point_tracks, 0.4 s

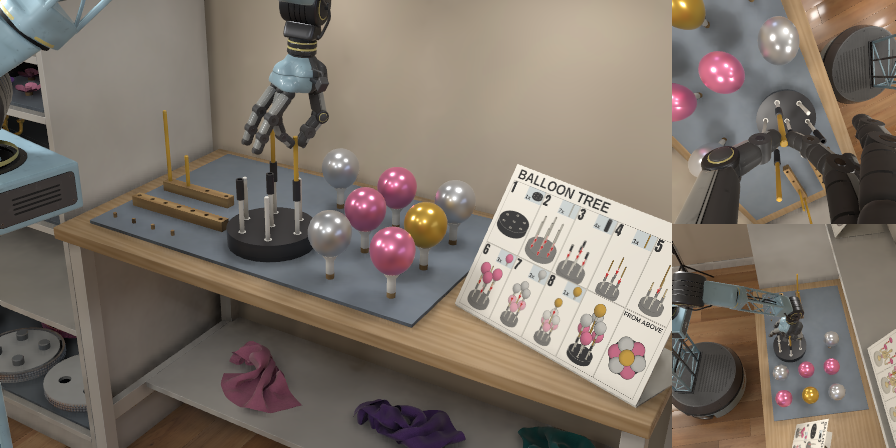R -85 -180 1872, -9 92 39, -88 11 -46, 3, tips 0 -15 175, 30 97 176, 0 11 177, -30 95 177. Camera 910, 0 -90 -43
0: (298.6, 80.3, 1.825)
1: (299.4, 136.4, 1.877)
2: (289.3, 137.1, 1.866)
3: (0.000, -0.015, 0.175)
4: (0.030, 0.097, 0.176)
5: (0.000, 0.011, 0.177)
6: (-0.030, 0.095, 0.177)

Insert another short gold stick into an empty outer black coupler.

0: (298.6, 85.9, 1.830)
1: (298.8, 141.7, 1.881)
2: (290.1, 142.4, 1.872)
3: (0.000, 0.004, 0.166)
4: (0.030, 0.098, 0.176)
5: (0.000, -0.019, 0.161)
